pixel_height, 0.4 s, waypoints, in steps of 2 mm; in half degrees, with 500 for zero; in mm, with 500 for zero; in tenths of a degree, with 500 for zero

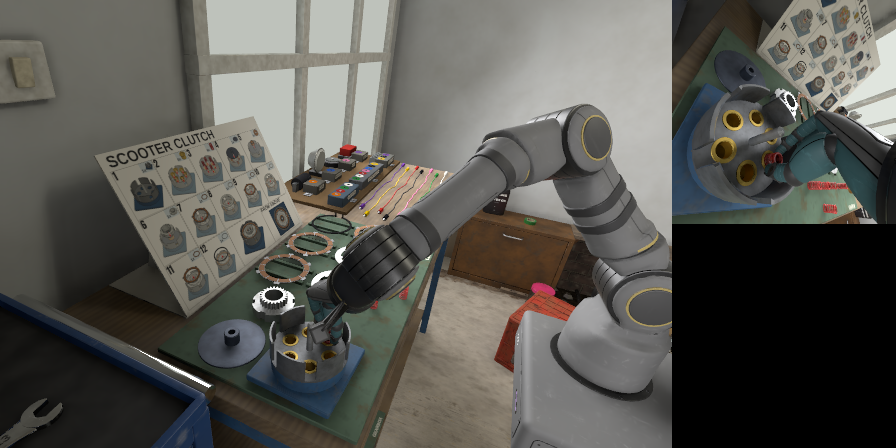R 18 396 426, 13 99 9, -56 0 83, 8, tips 13 23 105, 13 51 105, 6 37 55. Base. Camera 1279, 3 45 89, 100 -7 0

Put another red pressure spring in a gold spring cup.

R330315454500500500504t500497500i499506500m500500504 B500500500
